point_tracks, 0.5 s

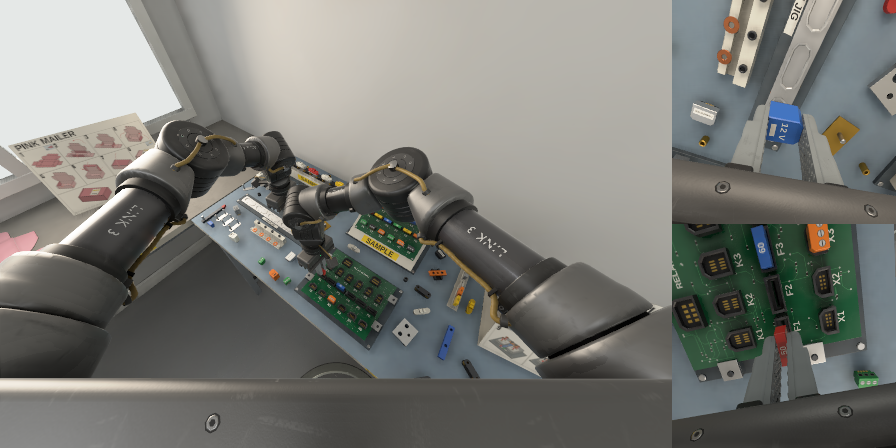R -48 147 728, 10 68 73, -61 62 -49, 8. L -179 -37 820, -1 62 78, 46 -70 55, 27. Base. Head 0 52. Camera 740, 0 -62 -79
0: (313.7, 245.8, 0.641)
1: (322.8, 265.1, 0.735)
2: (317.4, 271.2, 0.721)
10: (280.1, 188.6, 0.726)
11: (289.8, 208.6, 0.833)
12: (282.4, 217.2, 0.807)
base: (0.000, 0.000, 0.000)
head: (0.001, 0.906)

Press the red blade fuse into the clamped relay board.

0: (313.8, 249.4, 0.654)
1: (322.3, 268.7, 0.746)
2: (318.5, 273.1, 0.736)
10: (280.4, 188.7, 0.726)
11: (288.0, 211.1, 0.826)
12: (284.8, 214.8, 0.815)
